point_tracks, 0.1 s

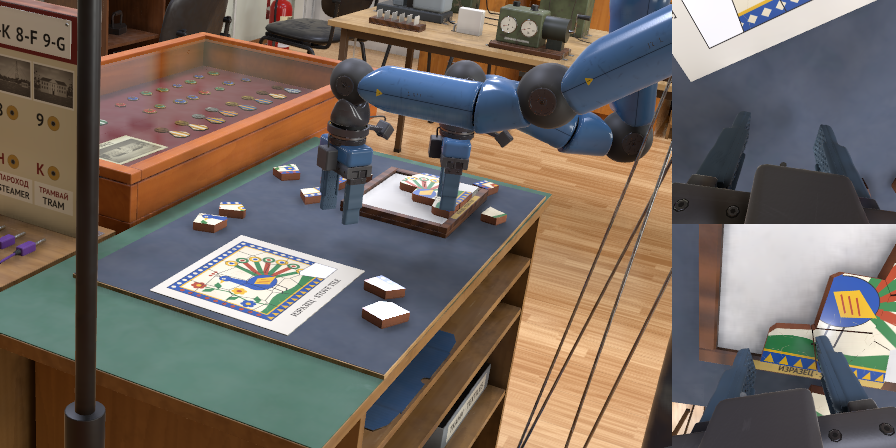R 207 -50 1880, -10 92 38, 4 -38 92, 58. L 6 -25 1710, -10 92 37, -52 -37 77, 61. Base. Camera 687, 10 -92 -37
0: (455.2, 135.3, 1.834)
1: (447.0, 203.7, 1.844)
2: (444.4, 189.0, 1.916)
10: (345.7, 141.3, 1.665)
11: (326.2, 200.0, 1.741)
12: (351.1, 216.9, 1.678)
base: (0.000, 0.000, 0.000)

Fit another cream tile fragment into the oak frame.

0: (450.9, 124.4, 1.842)
1: (442.8, 194.2, 1.843)
2: (440.6, 177.3, 1.931)
10: (345.7, 141.2, 1.665)
11: (326.2, 200.0, 1.741)
12: (351.1, 216.9, 1.679)
base: (0.000, 0.000, 0.001)
